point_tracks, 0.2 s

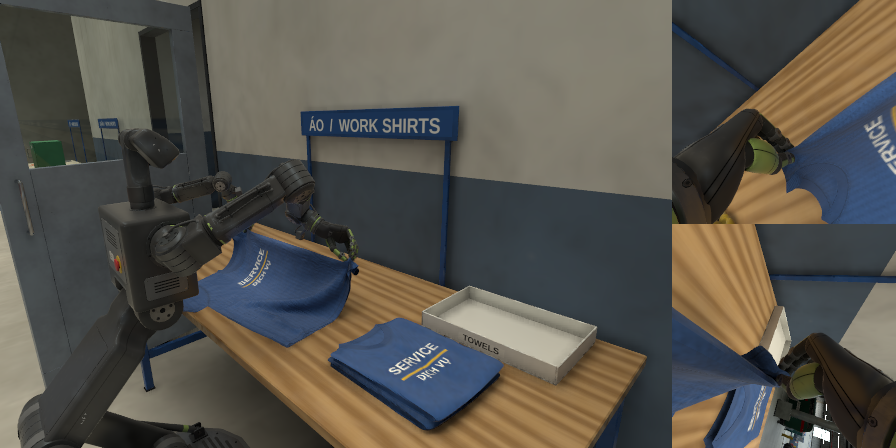R 35 111 1265, 34 79 -50, 91 -14 40, 0, tips 13 43 123, 20 58 126, 4 58 126, -13 49 121, -28 52 109. L -365 21 1676, -6 98 18, -76 7 -65, 0, tips 15 -37 126, 21 -51 126, 5 -51 127, -12 -47 122, -28 -49 109. Base. Camera 619, -3 -96 -26
0: (333.0, 227.8, 1.326)
1: (343.2, 259.2, 1.261)
2: (349.1, 258.1, 1.269)
3: (0.013, 0.043, 0.123)
4: (0.020, 0.058, 0.126)
5: (0.004, 0.058, 0.126)
6: (-0.013, 0.049, 0.121)
7: (-0.028, 0.052, 0.109)
10: (247.0, 199.3, 1.654)
11: (244.2, 228.4, 1.670)
12: (248.5, 228.0, 1.683)
13: (0.015, -0.037, 0.126)
14: (0.021, -0.051, 0.126)
15: (0.005, -0.051, 0.127)
16: (-0.012, -0.047, 0.122)
17: (-0.028, -0.049, 0.109)
base: (0.000, 0.000, 0.000)

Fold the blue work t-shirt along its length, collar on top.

0: (337.4, 231.7, 1.341)
1: (347.9, 262.9, 1.277)
2: (353.5, 261.8, 1.285)
3: (0.019, 0.075, 0.105)
4: (0.020, 0.036, 0.116)
5: (0.005, 0.046, 0.120)
10: (251.2, 202.6, 1.670)
11: (248.0, 231.4, 1.684)
12: (252.4, 231.0, 1.698)
13: (0.020, -0.079, 0.103)
14: (0.019, -0.028, 0.115)
15: (0.005, -0.037, 0.120)
17: (-0.027, -0.050, 0.109)
